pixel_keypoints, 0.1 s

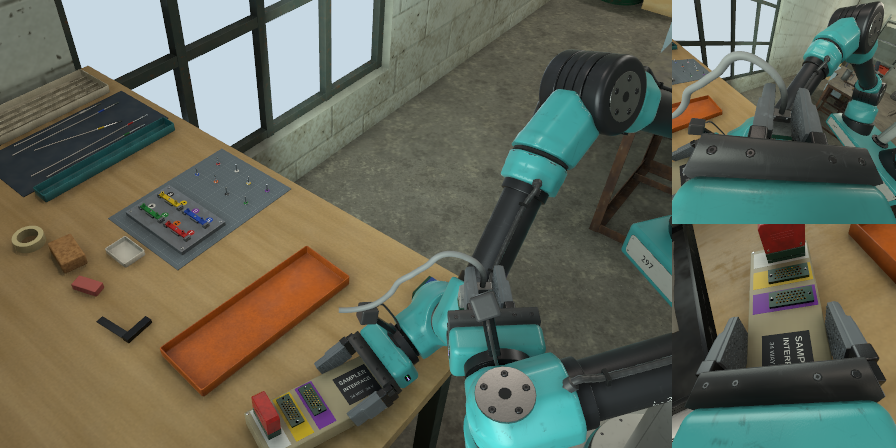R 8 241 945, -80 59 -8, -50 -59 63, 84. L 170 69 745, 2 -76 65, 99 -5 -9, 21. Camera 1720, 0 -73 -69

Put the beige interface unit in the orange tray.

R571662489521774491489700485 L662730500660586501632589499
